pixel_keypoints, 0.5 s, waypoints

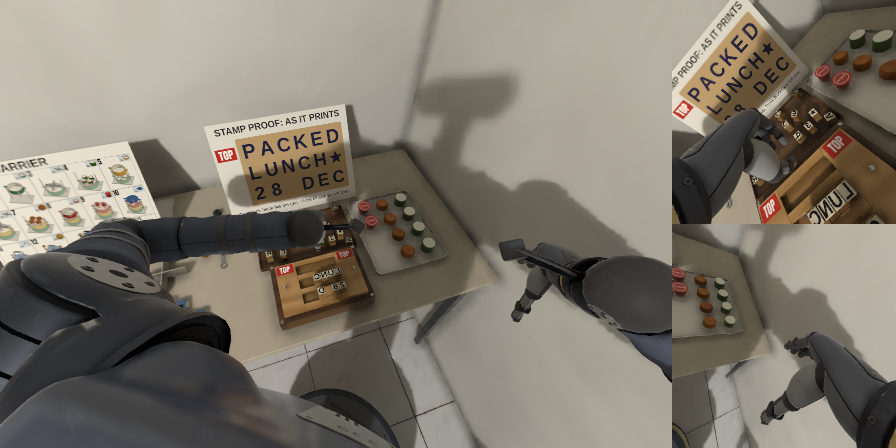R 328 109 481, 0 61 79, 49 -69 53, 96, tips 15 -12 123, 21 106 124, 4 106 125, -13 107 122, -28 104 102. L -48 45 725, 1 61 79, 6 79 -61, 12, tips 15 -28 124, 15 -66 125, 6 -43 74, -10 -40 66, -22 -39 59. Base. Head 29 52. Camera 708, 0 -61 -79

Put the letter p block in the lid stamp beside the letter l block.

R729536501680633500688553501 L480472529487521527477509523t500499500i500500500m500500500r500500500l500500501 B500500500
